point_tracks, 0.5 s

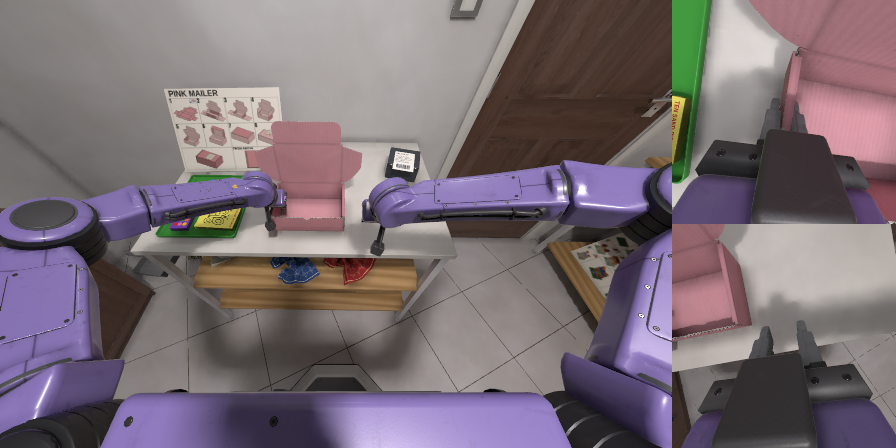R 112 -20 620, 3 8 100, 100 4 -3, 36. L -201 -69 780, 1 9 100, 100 2 -1, 13. Base. Head 0 52. Camera 609, 0 -61 -79
0: (383.7, 209.4, 0.501)
1: (365.4, 215.3, 0.621)
2: (385.6, 216.1, 0.619)
10: (266.5, 196.0, 0.661)
11: (282.0, 203.2, 0.780)
12: (272.5, 203.1, 0.781)
base: (0.000, 0.000, 0.000)
head: (-0.001, 0.909)

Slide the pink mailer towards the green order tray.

0: (383.8, 209.6, 0.501)
1: (365.4, 215.4, 0.621)
2: (385.7, 216.2, 0.619)
10: (265.9, 196.7, 0.669)
11: (280.5, 203.6, 0.788)
12: (272.9, 203.5, 0.788)
